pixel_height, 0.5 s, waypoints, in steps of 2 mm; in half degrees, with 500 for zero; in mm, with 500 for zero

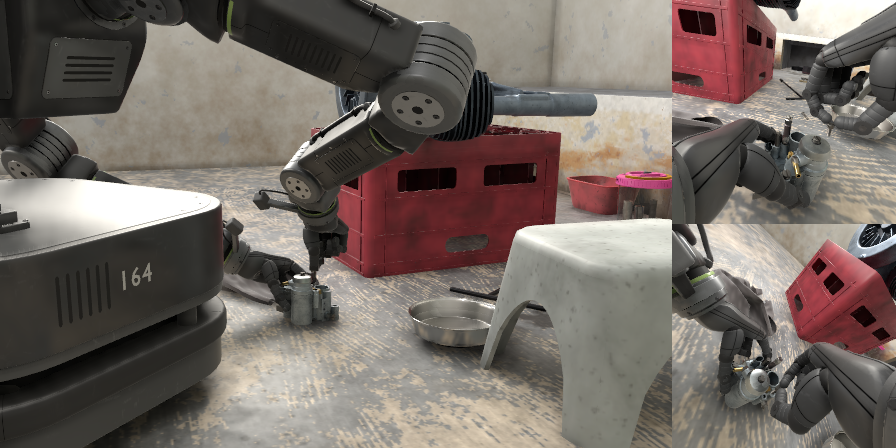R -28 317 1101, 0 100 0, 21 0 98, 0, tips 14 30 90, 16 45 92, 6 37 55, -9 35 50, -18 35 45. L -61 375 1129, 57 66 -48, -65 1 -76, 62, tips 14 -4 106, 20 -78 107, 5 -81 107, -9 -36 47, -18 -35 43. Camera 409, 0 21 98, 100 0 0

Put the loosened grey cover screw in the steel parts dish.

R336267050500516500500t501503498i501498498m500500500r500500500l500500500 L298298017500500501484t501477499i500513501m499521498r500500500l500500500
